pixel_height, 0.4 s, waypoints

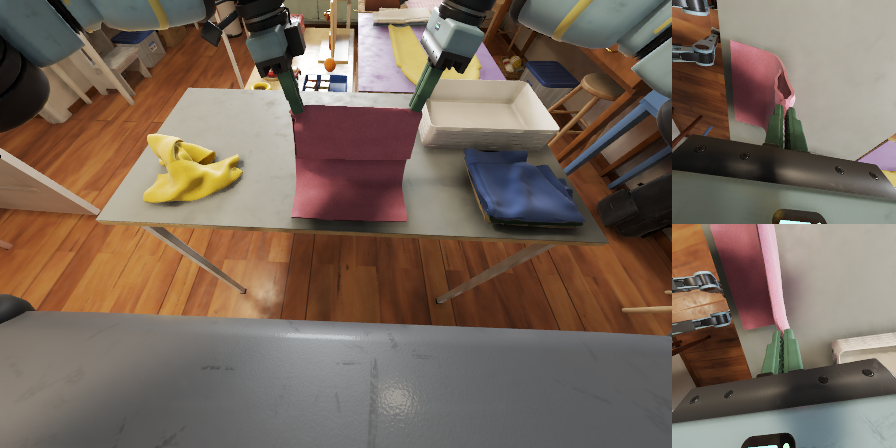R 152 245 408, -20 97 -9, 3 10 99, 3. L -76 254 416, 22 97 -10, 2 9 100, 4. Base. Camera 428, 0 86 51, 100 0 0

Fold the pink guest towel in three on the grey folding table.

R413117157511501500497 L297117150511501500496 B500500500
